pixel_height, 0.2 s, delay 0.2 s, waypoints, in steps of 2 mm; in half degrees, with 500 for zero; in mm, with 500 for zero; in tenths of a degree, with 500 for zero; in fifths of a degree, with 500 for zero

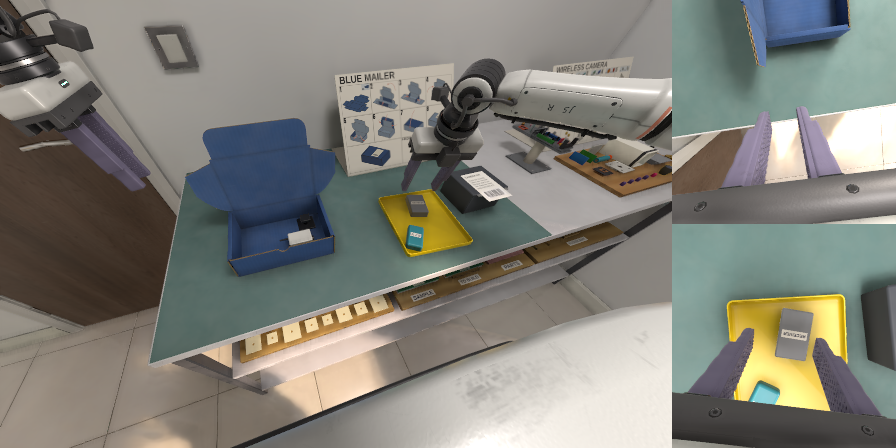R 220 372 464, -1 96 27, 100 0 3, 69. L -372 256 343, 14 99 3, 30 -1 -95, 30. Base. Head -17 49. Camera 1325, 0 75 66, 100 0 0

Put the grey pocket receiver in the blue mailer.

R425183476500501500500 L136176534 B499500500 E500500
